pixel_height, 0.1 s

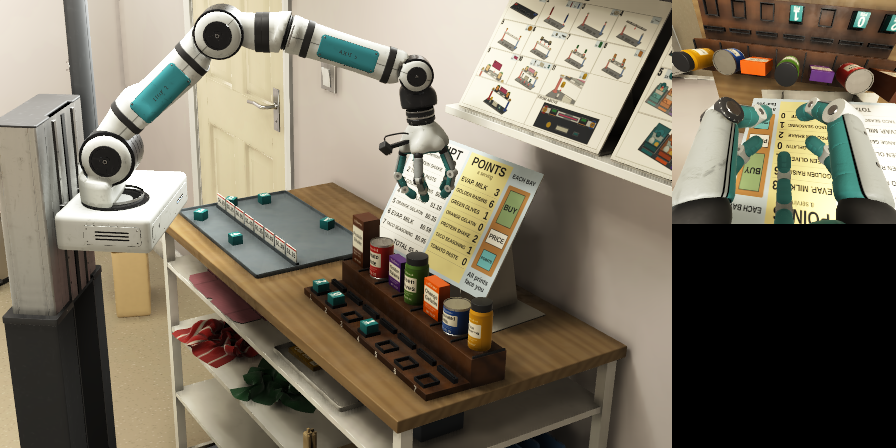R 200 690 1984, 15 99 -5, 36 0 93, 56, tips 0 -36 146, 34 -11 146, 21 29 146, -21 29 146, -34 -11 146. Base. Camera 1003, 0 36 93, 100 0 0

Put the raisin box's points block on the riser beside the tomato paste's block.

R421180318501494504501t500500500i500500500r500500500l500500500
